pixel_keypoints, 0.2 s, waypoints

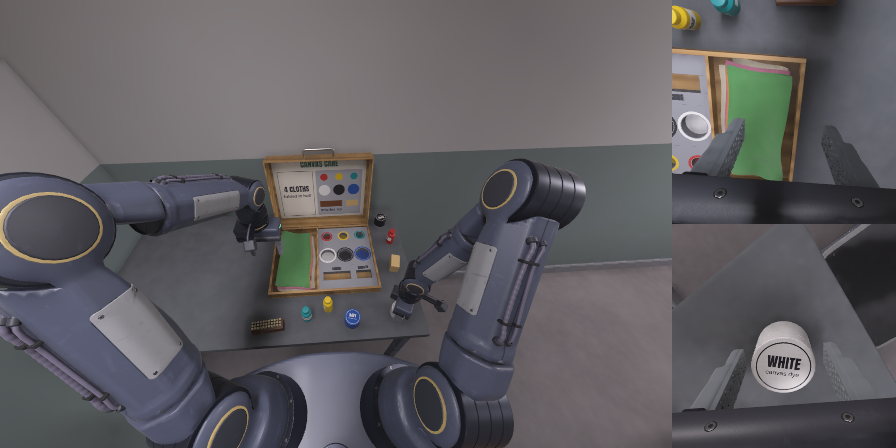R 212 282 744, 0 66 75, -45 67 -59, 68. L -203 78 660, -1 65 76, -100 3 -4, 69. Base. Head -3 49. Camera 781, 0 -66 -75

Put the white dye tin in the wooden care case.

R571602500566610497558641505 L420498500 E501500
